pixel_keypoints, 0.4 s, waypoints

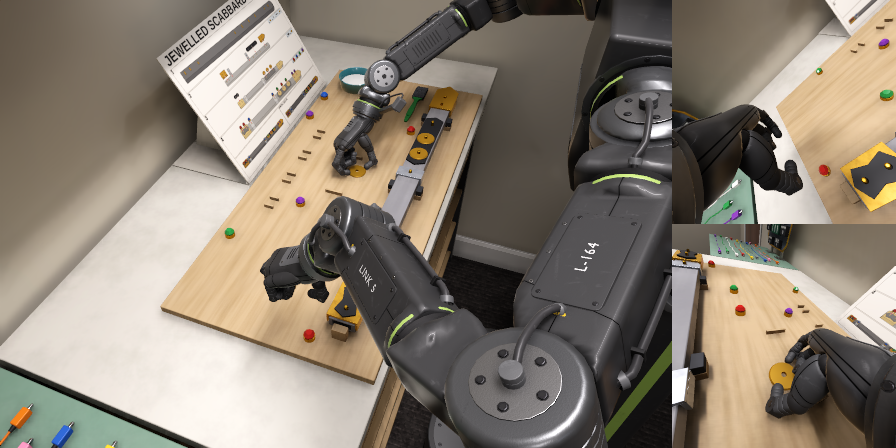R 45 -106 1124, 20 91 37, -91 31 -26, 20, tips 14 16 91, 14 60 91, 5 37 60, -8 34 53, -18 33 48. L -57 99 768, 3 70 72, 93 25 -28, 22, tips 14 -15 90, 13 -64 91, 5 -36 62, -8 -34 55, -17 -33 50. Base. Camera 744, -3 -70 -71

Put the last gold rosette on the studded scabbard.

R509331491526414489515418493t500504499i500494499m500500496r500500497l501501497 L452517500t500500500i500500501m500500500l500500499 B500500500
